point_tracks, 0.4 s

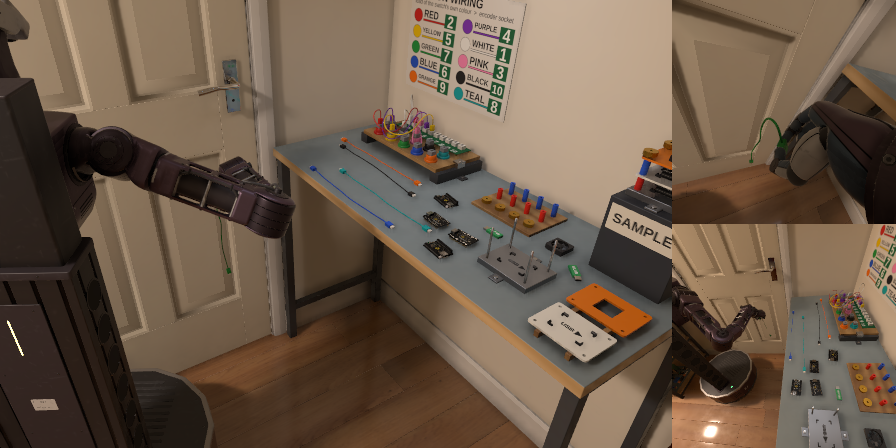R -305 -45 1412, -34 77 53, 13 -53 84, 3, tips 15 28 91, 15 49 91, 6 38 53, -9 36 47, -18 35 43. Base. Camera 1446, 1 -85 -53
0: (235.0, 170.9, 1.348)
1: (223.5, 208.9, 1.402)
2: (226.1, 204.8, 1.421)
3: (0.015, 0.028, 0.091)
4: (0.015, 0.049, 0.091)
5: (0.006, 0.038, 0.053)
6: (-0.009, 0.036, 0.047)
7: (-0.018, 0.035, 0.043)
base: (0.000, 0.000, 0.000)

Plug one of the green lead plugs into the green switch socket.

0: (234.7, 167.0, 1.342)
1: (223.1, 205.0, 1.397)
2: (225.3, 201.4, 1.414)
3: (0.017, 0.046, 0.080)
4: (0.019, 0.033, 0.082)
7: (-0.018, 0.034, 0.044)
